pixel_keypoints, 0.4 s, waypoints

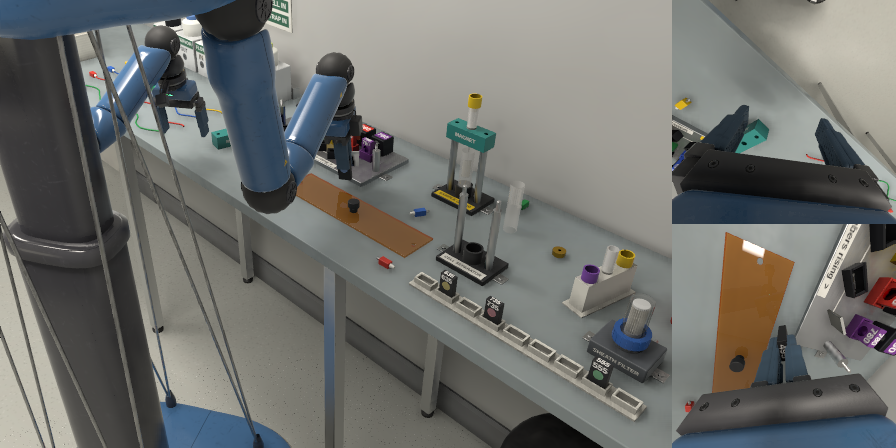R 19 -141 1545, 9 78 62, 27 -62 74, 11. L -366 -231 1648, 7 74 67, -97 -12 23, 94. Base. Camera 824, 0 -83 -56

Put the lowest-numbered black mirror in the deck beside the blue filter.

R474289568476361566478355561 L337291500 B500500500
